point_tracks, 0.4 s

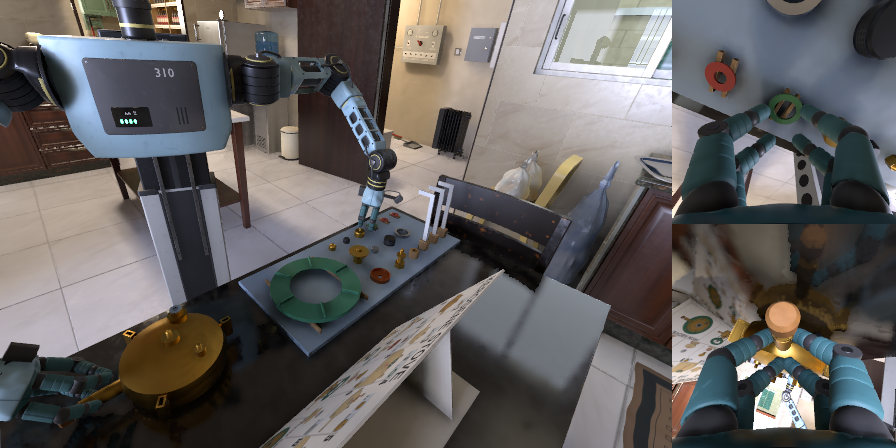R -375 257 479, 66 39 65, -67 -8 73, 15, tips 18 -16 130, 19 15 130, -19 5 131, -19 -5 131. L 105 -5 1029, -15 83 53, -28 48 -83, 30, tips 19 24 131, 19 -22 131, -19 -17 129, -19 17 129. Base. Camera 1302, 5 -86 -51
0: (-10.6, 383.0, 0.401)
1: (96.7, 392.3, 0.466)
2: (94.6, 381.8, 0.491)
3: (0.018, -0.016, 0.130)
4: (0.019, 0.015, 0.130)
5: (-0.019, 0.005, 0.131)
6: (-0.019, -0.005, 0.131)
10: (373.9, 189.7, 0.966)
11: (364.7, 225.0, 1.009)
12: (367.6, 218.0, 1.050)
13: (0.019, 0.024, 0.131)
14: (0.019, -0.022, 0.131)
15: (-0.019, -0.017, 0.129)
16: (-0.019, 0.017, 0.129)
base: (0.000, 0.000, 0.000)

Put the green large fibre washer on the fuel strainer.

0: (-10.4, 382.8, 0.401)
1: (96.5, 389.8, 0.471)
2: (95.2, 383.7, 0.486)
3: (0.018, -0.004, 0.126)
4: (0.019, -0.007, 0.119)
5: (-0.019, -0.017, 0.119)
6: (-0.019, 0.017, 0.119)
10: (374.1, 181.7, 0.936)
11: (365.1, 217.4, 0.986)
12: (367.1, 212.5, 1.014)
13: (0.019, 0.021, 0.130)
14: (0.019, -0.016, 0.129)
15: (-0.019, -0.018, 0.129)
16: (-0.019, 0.018, 0.129)
